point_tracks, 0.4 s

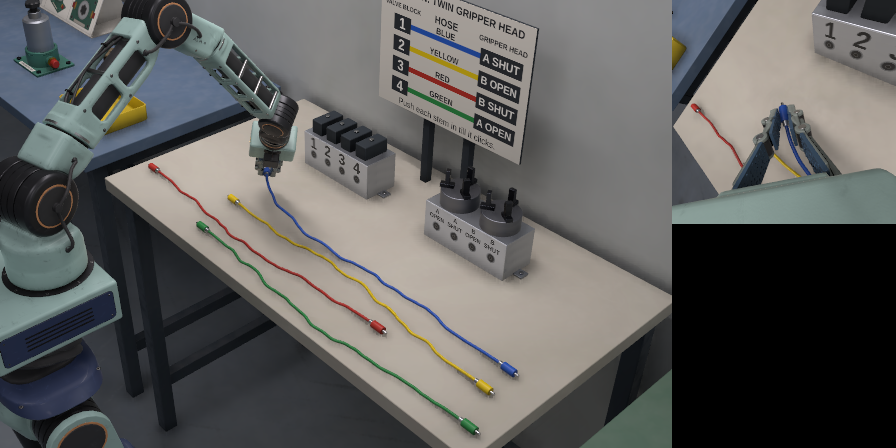R -155 -126 2072, -15 31 94, 99 12 12, 14. Base. Camera 1156, 0 -82 -57
0: (270.9, 146.4, 1.959)
1: (259.0, 166.2, 2.070)
2: (274.1, 168.0, 2.074)
base: (0.000, 0.000, 0.000)

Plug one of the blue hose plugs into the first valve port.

0: (266.1, 137.8, 1.972)
1: (266.3, 158.9, 2.086)
2: (274.5, 161.6, 2.084)
